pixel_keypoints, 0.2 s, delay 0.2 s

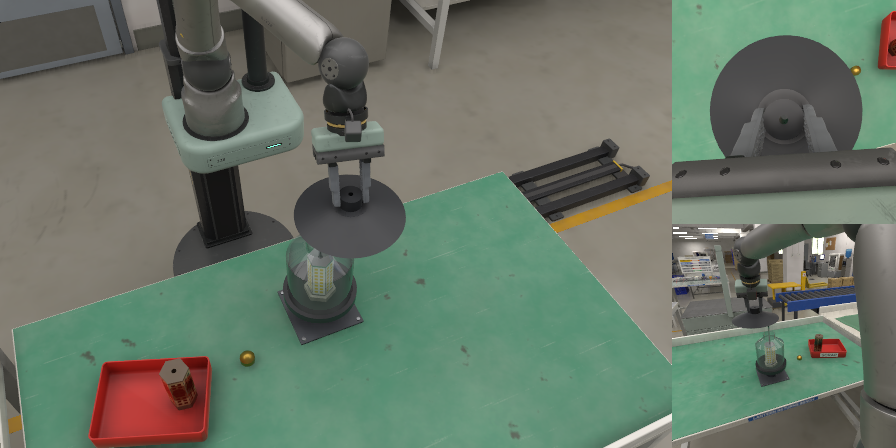R 25 -47 1023, 6 89 46, -98 14 -14, 38. Camera 1087, 2 -65 -76

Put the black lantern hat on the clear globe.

R480379525494475522474478526
